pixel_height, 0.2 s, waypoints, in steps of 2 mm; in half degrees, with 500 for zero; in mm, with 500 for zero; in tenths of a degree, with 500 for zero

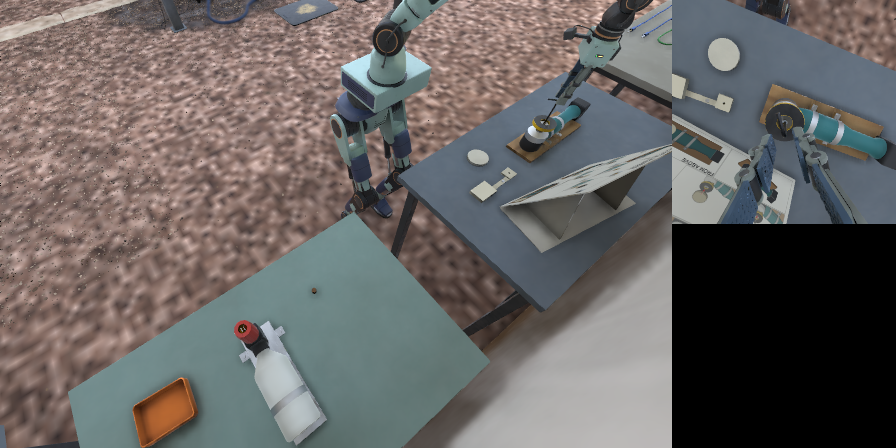R 716 633 857, -1 100 0, 31 0 95, 26. Base. Camera 1690, -2 86 52, 100 2 0

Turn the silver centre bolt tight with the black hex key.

R558097521501500500474
